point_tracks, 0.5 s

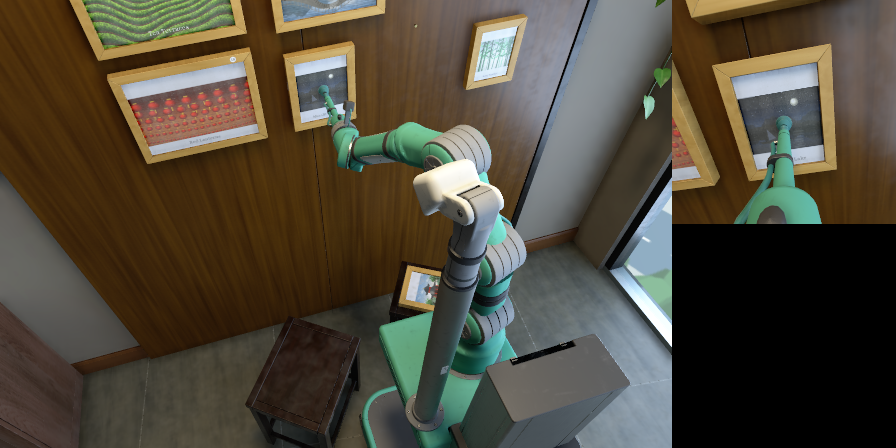R -39 -402 1409, -27 -72 64, 96 -24 14, 0. Camera 2088, -5 -65 -76
0: (332.6, 110.4, 1.332)
1: (318.5, 88.2, 1.408)
2: (325.0, 86.8, 1.411)

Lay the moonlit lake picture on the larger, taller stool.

0: (337.9, 121.0, 1.295)
1: (323.1, 97.5, 1.370)
2: (329.7, 96.1, 1.373)
